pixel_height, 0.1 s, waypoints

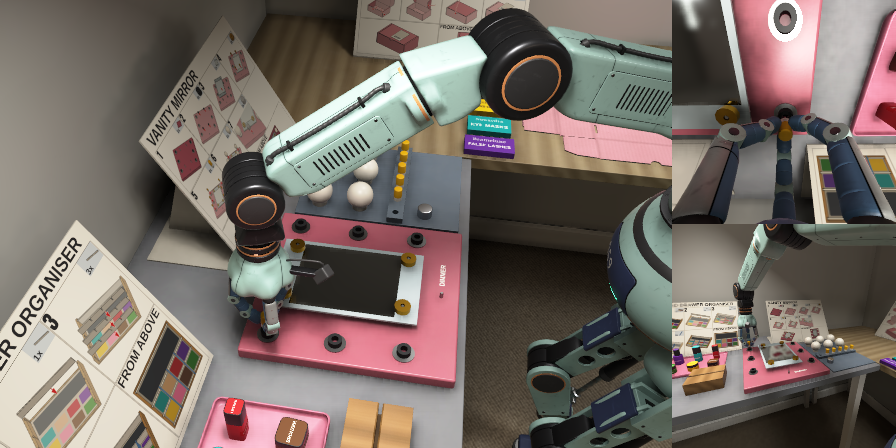R -102 777 622, -1 100 1, -65 0 -76, 10, tips 0 -12 146, 13 7 146, -10 6 146. Base. Camera 841, 0 68 73, 100 -1 0

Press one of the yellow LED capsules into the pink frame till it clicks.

R264316062500500499490t500515492i480488487m519489487 B500500500
